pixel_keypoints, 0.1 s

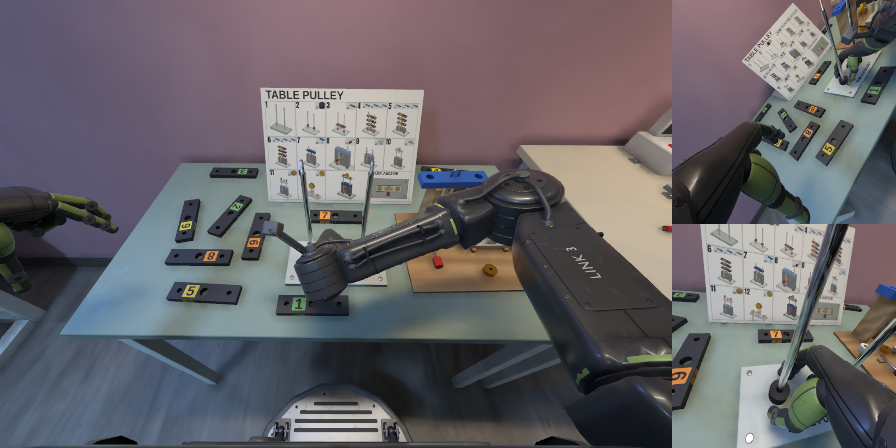R -50 76 583, -36 42 83, 51 -66 56, 46, tips 15 17 124, 24 76 126, 6 80 126, -10 41 65, -21 40 59. L -395 41 370, 0 66 75, -44 68 -60, 96, tips 15 12 123, 24 -105 124, 6 -106 125, -10 -40 66, -21 -39 60. Base. Head 0 49. Camera 518, 0 -66 -75

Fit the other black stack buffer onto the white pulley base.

R498516488472560493485532487t500500500i500500500m500499500r500499501l500499501 L150448500t500500500i499500500m500500500r500501500l501500501 B500500500
